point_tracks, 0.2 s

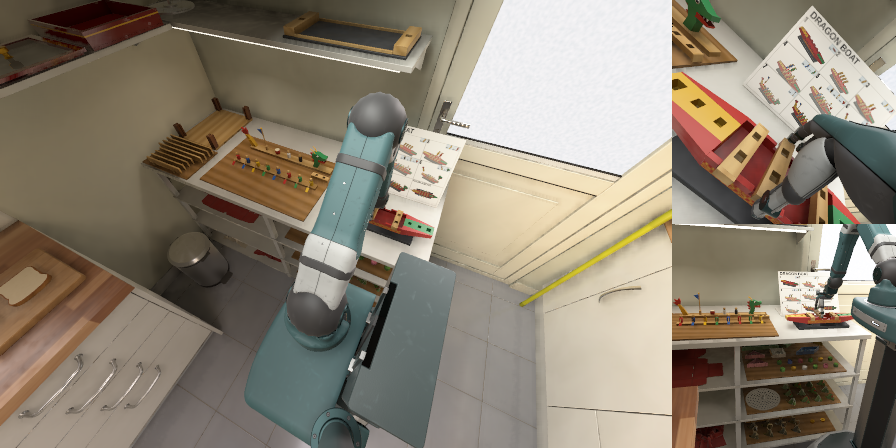R 161 -63 981, -1 56 83, 42 -75 51, 62, tips 16 -4 125, 15 101 125, 7 45 63. Base. Head -65 55. Camera 1671, 0 -57 -82
0: (378.5, 188.1, 0.881)
1: (370.5, 215.1, 0.960)
2: (377.3, 200.8, 1.002)
3: (0.016, -0.004, 0.125)
4: (0.015, 0.101, 0.125)
5: (0.007, 0.045, 0.063)
base: (0.000, 0.000, 0.000)
head: (-1.134, 0.961)

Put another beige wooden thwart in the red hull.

0: (378.7, 187.9, 0.883)
1: (371.1, 213.8, 0.964)
2: (376.6, 202.3, 0.999)
3: (0.016, 0.015, 0.127)
4: (0.015, 0.085, 0.129)
5: (0.007, 0.044, 0.064)
base: (0.000, 0.000, 0.001)
